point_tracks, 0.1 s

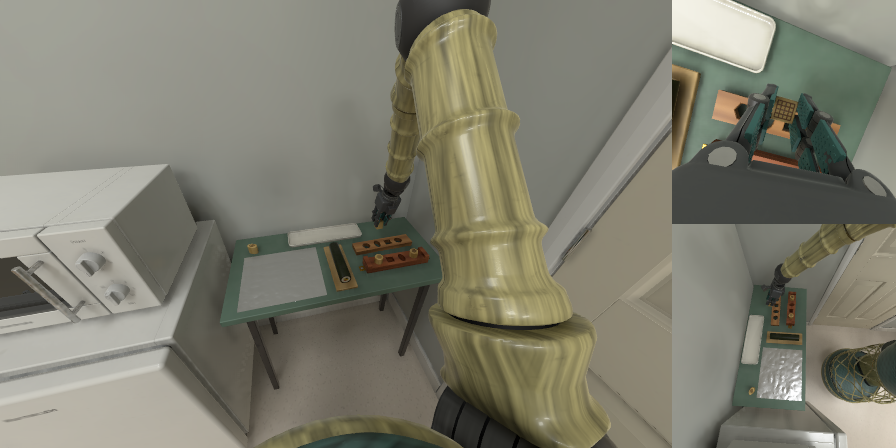R 185 -19 949, -10 58 81, 96 -16 23, 27. Head -31 35. Camera 1377, 0 -82 -58
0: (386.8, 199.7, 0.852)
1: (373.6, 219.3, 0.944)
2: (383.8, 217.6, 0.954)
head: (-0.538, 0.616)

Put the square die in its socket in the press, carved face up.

0: (392.1, 203.3, 0.811)
1: (379.0, 223.3, 0.904)
2: (387.5, 221.9, 0.912)
head: (-0.536, 0.615)
